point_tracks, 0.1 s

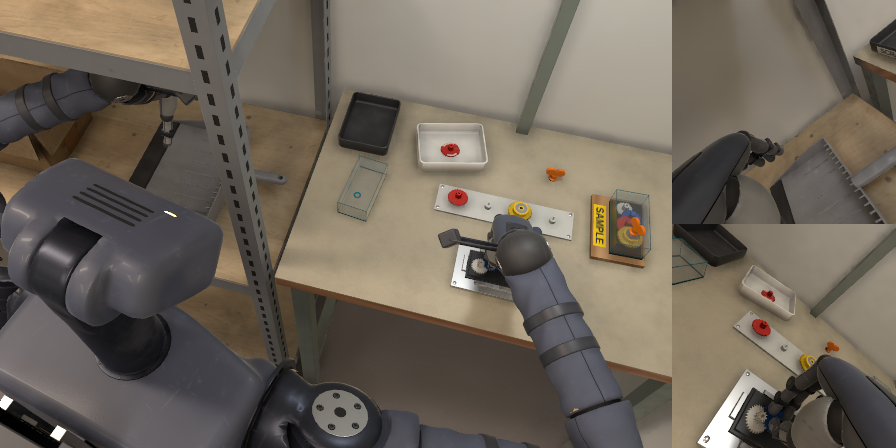R 267 59 1073, 1 53 85, 27 -82 51, 1, tips 15 37 124, 24 53 126, 6 53 125, -10 40 62, -21 40 56. L -286 -197 1164, 0 53 85, -28 81 -51, 96, tips 15 12 123, 21 -106 124, 4 -106 125, -12 -107 122, -28 -104 102. Camera 982, 0 -53 -85
0: (508.9, 219.7, 0.971)
1: (492.0, 262.7, 1.068)
2: (493.7, 252.4, 1.078)
3: (0.015, 0.037, 0.124)
4: (0.024, 0.053, 0.126)
5: (0.006, 0.053, 0.125)
6: (-0.010, 0.040, 0.062)
7: (-0.021, 0.040, 0.056)
10: (164.3, 67.7, 1.063)
11: (166.4, 139.4, 1.135)
12: (191.9, 93.5, 1.194)
13: (0.015, 0.012, 0.123)
14: (0.021, -0.106, 0.124)
15: (0.004, -0.106, 0.125)
16: (-0.012, -0.107, 0.122)
17: (-0.028, -0.104, 0.102)

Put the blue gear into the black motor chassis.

0: (508.9, 219.5, 0.971)
1: (492.0, 262.9, 1.067)
2: (493.8, 251.9, 1.078)
3: (0.015, 0.036, 0.124)
4: (0.024, 0.057, 0.125)
5: (0.006, 0.057, 0.125)
6: (-0.010, 0.040, 0.063)
10: (164.3, 67.6, 1.063)
11: (166.5, 139.4, 1.135)
12: (191.9, 93.4, 1.194)
